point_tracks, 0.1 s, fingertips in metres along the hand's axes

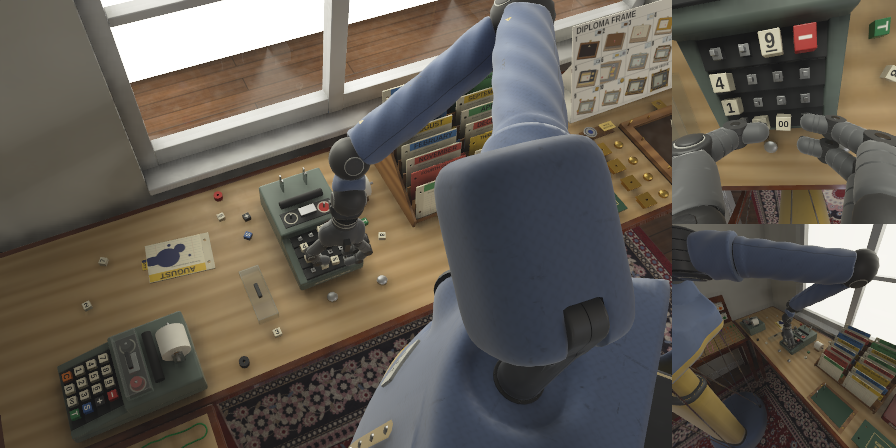R 1 92 1476, -10 56 82, 96 -15 22, 35, tips 0 -29 158, 15 28 160, -15 27 160. Base. Camera 1357, 3 -54 -84
0: (340.4, 233.7, 1.377)
1: (324.8, 261.1, 1.470)
2: (345.5, 257.5, 1.482)
3 thumb: (0.000, -0.029, 0.158)
4 index: (0.015, 0.028, 0.160)
5 middle: (-0.015, 0.027, 0.160)
base: (0.000, 0.000, 0.000)

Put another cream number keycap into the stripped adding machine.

0: (340.7, 229.6, 1.367)
1: (324.9, 257.5, 1.460)
2: (345.9, 253.9, 1.472)
3 thumb: (0.000, -0.030, 0.159)
4 index: (0.015, 0.029, 0.160)
